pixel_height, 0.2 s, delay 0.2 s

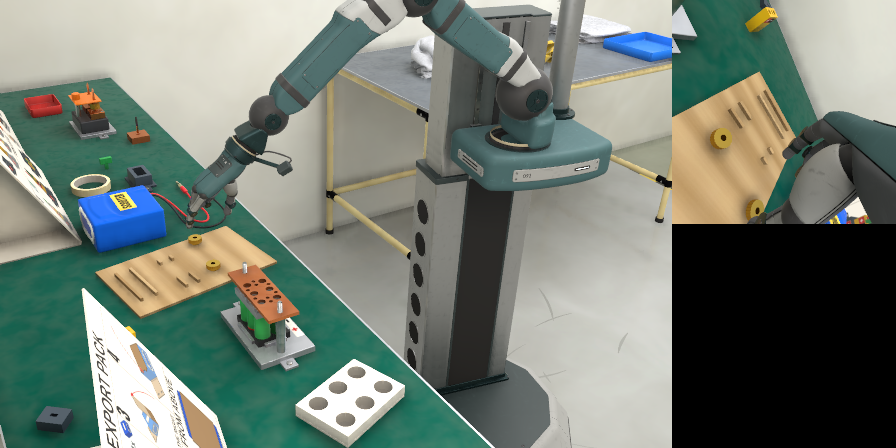R -245 682 1282, -23 94 25, -75 -1 -66, 49, tips 16 3 124, 16 90 125, 7 44 75. Base. Camera 776, 0 48 88, 100 -1 0

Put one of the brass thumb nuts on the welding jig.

R212250049506481505484t499506500i500491500m500500500 B500500500
